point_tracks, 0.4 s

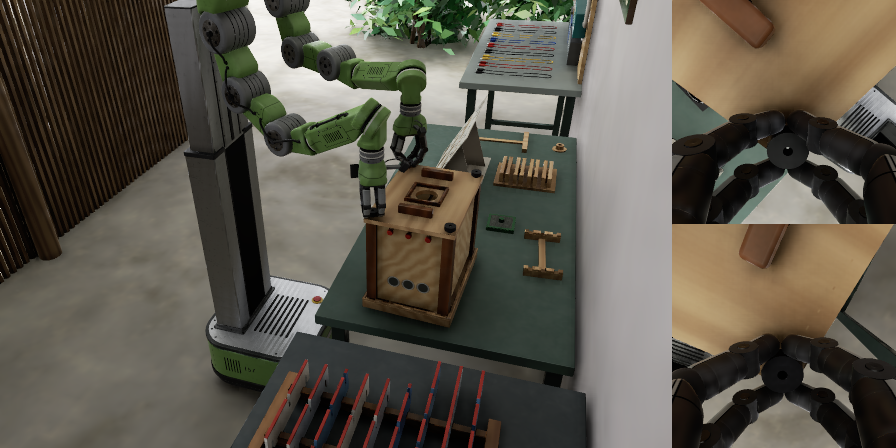R 93 -32 1495, 4 84 54, 8 54 -84, 1, tips 19 -10 146, 18 7 145, -18 8 146, -18 -8 145. L 214 -186 1727, 4 84 54, -96 18 -22, 1, tips 19 9 146, 18 -7 146, -18 -7 145, -18 11 146. Base. Camera 1085, -4 -84 -54
0: (371.0, 168.2, 1.430)
1: (371.0, 208.1, 1.504)
2: (372.1, 212.3, 1.486)
3: (0.019, -0.010, 0.146)
4: (0.018, 0.007, 0.145)
5: (-0.018, 0.008, 0.146)
6: (-0.018, -0.008, 0.145)
10: (409.1, 121.5, 1.662)
11: (404.7, 160.3, 1.724)
12: (411.3, 159.2, 1.729)
13: (0.019, 0.009, 0.146)
14: (0.018, -0.007, 0.146)
15: (-0.018, -0.007, 0.145)
16: (-0.018, 0.011, 0.146)
base: (0.000, 0.000, 0.000)

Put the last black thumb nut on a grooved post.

0: (370.6, 168.5, 1.430)
1: (370.0, 206.9, 1.510)
2: (372.0, 214.3, 1.480)
3: (0.018, -0.015, 0.147)
4: (0.018, 0.016, 0.146)
5: (-0.018, 0.014, 0.146)
6: (-0.018, -0.015, 0.147)
10: (409.1, 121.9, 1.663)
11: (402.2, 161.0, 1.723)
12: (413.6, 159.1, 1.731)
13: (0.018, 0.016, 0.147)
14: (0.018, -0.015, 0.146)
15: (-0.018, -0.015, 0.147)
16: (-0.018, 0.016, 0.146)
